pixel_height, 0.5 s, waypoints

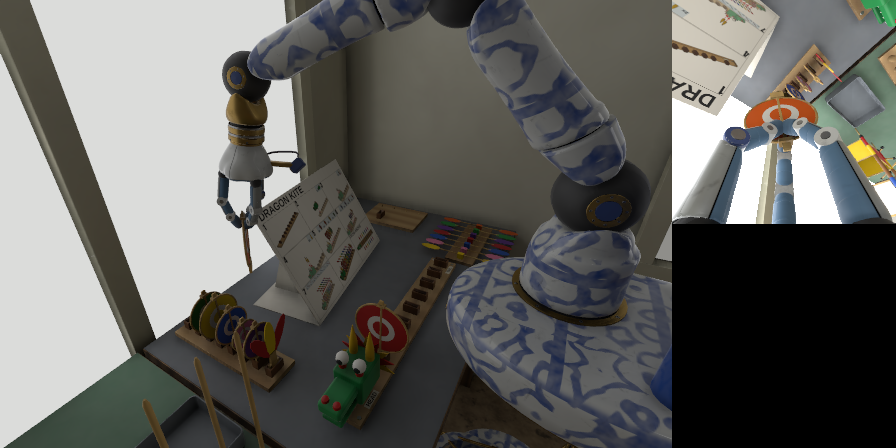R -181 294 590, -16 99 -2, -38 -8 -92, 1, tips 0 -8 146, 6 2 146, -9 6 148. Base. Camera 592, -2 46 89, 100 4 0

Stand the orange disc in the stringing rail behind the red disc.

R352234269497432487499t500508496i489496494m513492492 B500500500
